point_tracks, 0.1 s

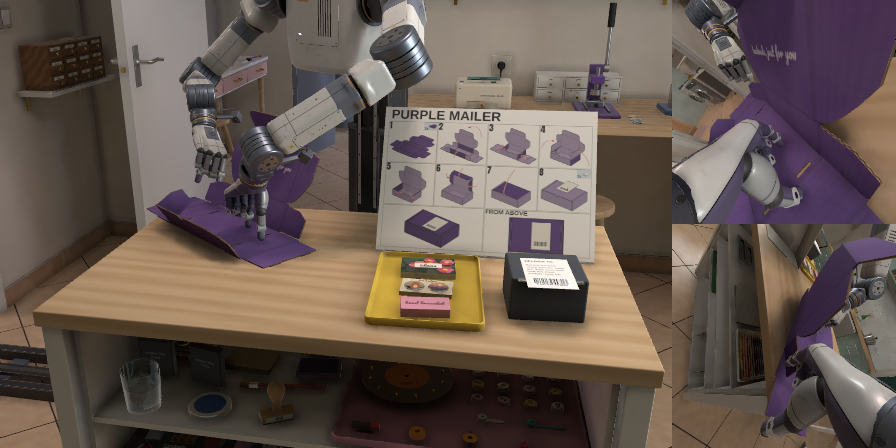R -317 -101 1735, -26 95 17, 59 29 -75, 61, tips 15 -5 124, 15 98 126, 6 44 75, -10 40 66, -22 39 60. L -174 9 1503, 1 94 34, 44 30 -85, 43, tips 15 -8 124, 15 -90 125, 6 -43 73, -10 -41 64, -21 -39 59. Base. Camera 541, -1 -94 -34
0: (217.9, 134.9, 1.715)
1: (199.4, 178.1, 1.765)
2: (214.2, 186.3, 1.704)
3: (0.015, -0.005, 0.124)
4: (0.015, 0.098, 0.126)
5: (0.006, 0.044, 0.075)
6: (-0.010, 0.040, 0.066)
7: (-0.022, 0.039, 0.060)
10: (250.8, 173.1, 1.463)
11: (258.6, 231.8, 1.476)
12: (248.6, 222.7, 1.530)
13: (0.015, -0.008, 0.124)
14: (0.015, -0.090, 0.125)
15: (0.006, -0.043, 0.073)
16: (-0.010, -0.041, 0.064)
17: (-0.021, -0.039, 0.059)
base: (0.000, 0.000, 0.000)

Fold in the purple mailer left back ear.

0: (207.8, 132.3, 1.677)
1: (194.0, 178.2, 1.731)
2: (208.8, 185.0, 1.669)
3: (0.015, -0.005, 0.123)
4: (0.015, 0.099, 0.125)
7: (-0.021, 0.039, 0.060)
10: (251.8, 179.7, 1.466)
11: (260.6, 238.6, 1.476)
12: (249.7, 229.0, 1.534)
13: (0.015, -0.004, 0.124)
